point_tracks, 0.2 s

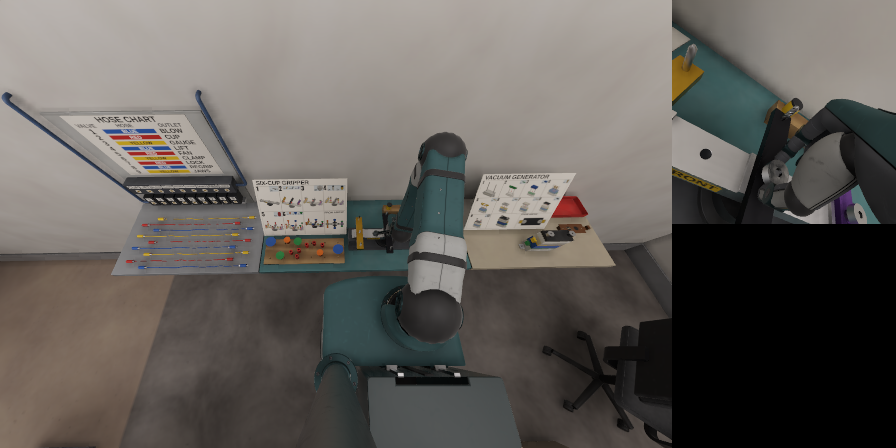R 247 27 1054, 0 47 88, 21 -86 46, 16, tips 15 24 124, 15 65 126, 6 44 74. Head 0 62. Camera 1037, 0 -47 -88
0: (393.4, 216.0, 0.948)
1: (387.1, 232.0, 1.046)
2: (387.9, 225.4, 1.062)
3: (0.015, 0.024, 0.124)
4: (0.015, 0.065, 0.126)
5: (0.006, 0.044, 0.074)
head: (0.001, 1.083)

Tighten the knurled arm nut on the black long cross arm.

0: (393.5, 216.0, 0.947)
1: (387.2, 232.2, 1.045)
2: (388.1, 225.2, 1.062)
3: (0.007, 0.023, 0.124)
4: (0.023, 0.065, 0.126)
5: (0.006, 0.044, 0.073)
